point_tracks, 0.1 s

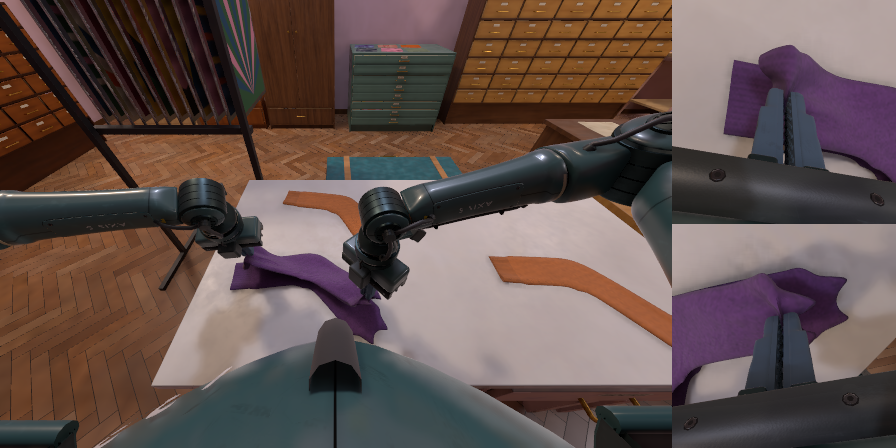R 65 136 454, 0 71 71, 66 53 -53, 2. L -209 62 527, -3 45 89, 99 -9 8, 4. Base. Head 0 45. Camera 1296, 0 -71 -71
0: (374.1, 253.6, 0.370)
1: (362.9, 286.1, 0.460)
2: (371.0, 293.7, 0.448)
10: (225.6, 227.5, 0.420)
11: (251.3, 249.0, 0.528)
12: (240.8, 250.0, 0.526)
base: (0.000, 0.000, 0.000)
head: (-0.002, 0.787)

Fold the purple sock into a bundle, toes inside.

0: (370.3, 270.0, 0.379)
1: (359.7, 298.8, 0.469)
2: (368.2, 307.2, 0.456)
10: (225.3, 242.4, 0.429)
11: (250.8, 260.9, 0.537)
12: (240.0, 262.0, 0.535)
